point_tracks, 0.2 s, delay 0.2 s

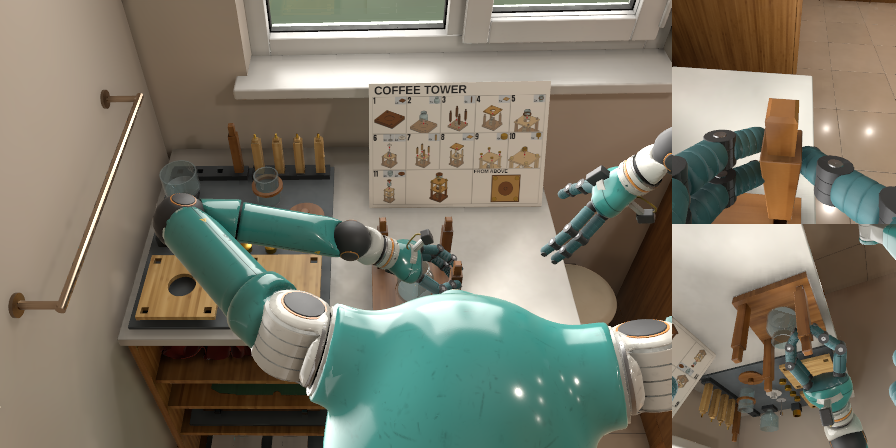R 384 -4 1124, -48 44 76, -35 70 -62, 126, tips 0 -75 146, 12 74 147, -12 74 147. L 228 104 1272, 86 32 40, 3 75 -66, 15, tips 0 15 145, 12 -17 146, -12 -17 146. Base. Camera 1971, -4 -68 -74
0: (615.4, 187.3, 1.032)
1: (564.6, 192.1, 1.169)
2: (553.0, 251.7, 1.078)
3: (0.000, -0.075, 0.146)
4: (0.012, 0.074, 0.147)
5: (-0.012, 0.074, 0.147)
10: (401.7, 258.2, 1.224)
11: (453.7, 284.0, 1.260)
12: (451.0, 269.3, 1.283)
13: (0.000, 0.015, 0.145)
14: (0.012, -0.017, 0.146)
15: (-0.012, -0.017, 0.146)
base: (0.000, 0.000, 0.000)

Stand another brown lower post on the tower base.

0: (615.5, 187.3, 1.032)
1: (564.7, 192.1, 1.169)
2: (553.1, 251.7, 1.078)
10: (399.8, 261.4, 1.232)
11: (450.9, 283.8, 1.273)
12: (449.4, 275.4, 1.286)
13: (0.000, -0.014, 0.129)
14: (0.012, 0.008, 0.135)
15: (-0.012, 0.009, 0.134)
